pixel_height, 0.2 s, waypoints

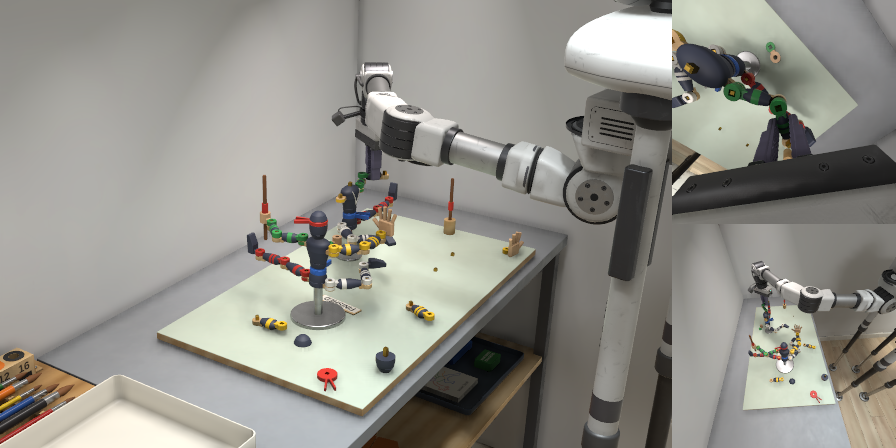R 93 680 1940, 0 100 -1, -38 1 92, 15. Base. Camera 866, 0 38 92, 100 -1 0

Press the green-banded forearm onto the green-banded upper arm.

R372174180500500500485 B500500500
